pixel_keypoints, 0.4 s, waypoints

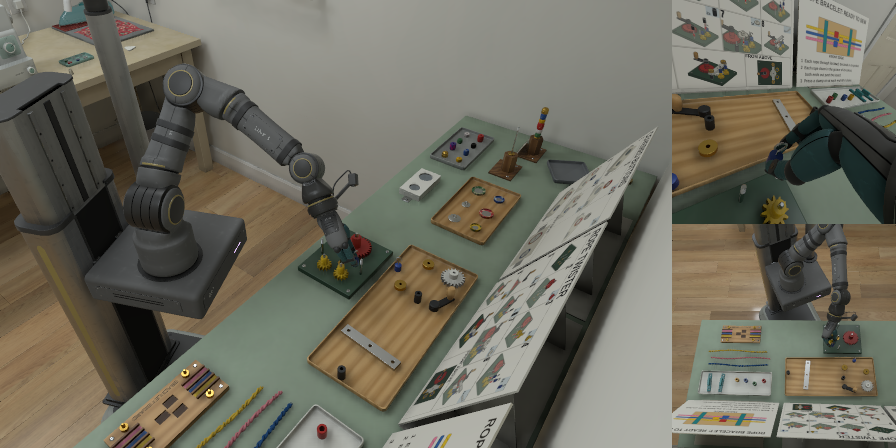R 39 75 1046, 45 67 59, 3 65 -76, 4, tips 13 28 104, 13 51 106, 6 38 53. Base. Camera 826, 0 -76 -65

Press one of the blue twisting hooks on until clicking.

R477492525503541524503549529t501510497i502489497m500500500 B500500500
